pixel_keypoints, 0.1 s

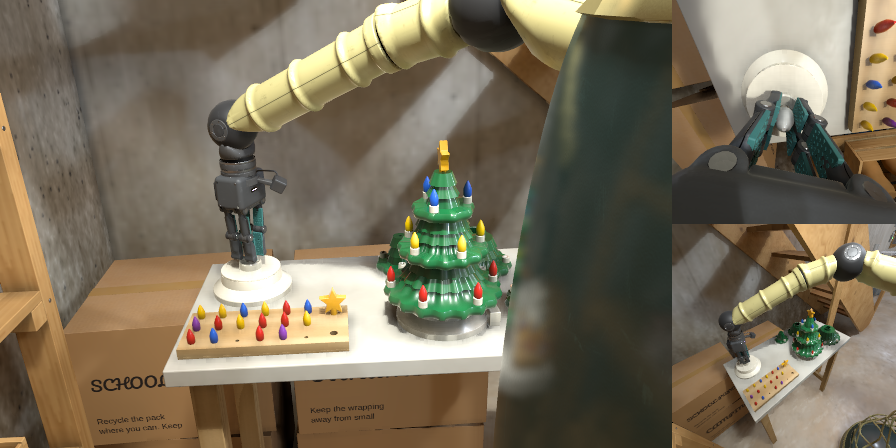R -164 45 1072, 6 93 37, -44 35 -82, 18. Base. Camera 504, -6 -93 -36

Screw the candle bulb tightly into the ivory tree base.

R406442499421530493405537506
